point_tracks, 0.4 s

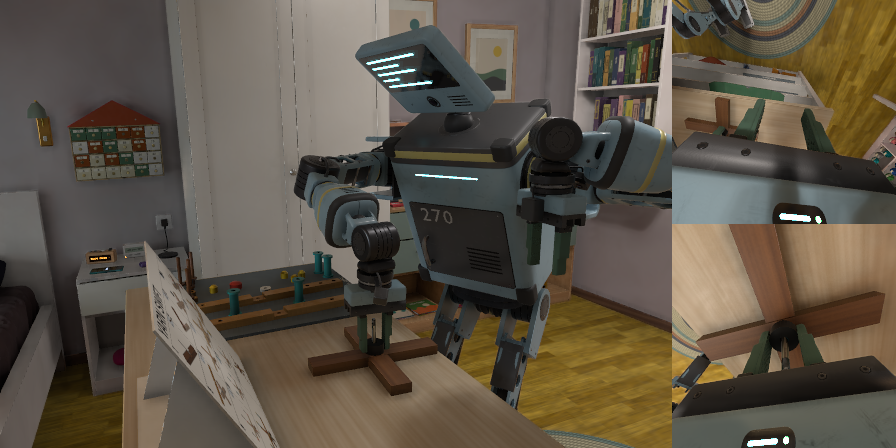R 76 235 983, 1 97 23, -96 7 -26, 35. L 357 66 850, 2 98 21, 31 20 -93, 52. Base. Camera 482, -3 -98 -22
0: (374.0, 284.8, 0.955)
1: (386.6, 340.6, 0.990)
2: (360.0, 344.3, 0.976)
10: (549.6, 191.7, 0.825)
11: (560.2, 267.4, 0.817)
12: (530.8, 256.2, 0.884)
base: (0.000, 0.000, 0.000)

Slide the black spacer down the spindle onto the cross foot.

0: (374.0, 284.9, 0.955)
1: (390.2, 340.1, 0.992)
2: (356.4, 344.9, 0.974)
10: (549.7, 192.0, 0.825)
11: (560.2, 267.7, 0.817)
12: (530.8, 256.4, 0.884)
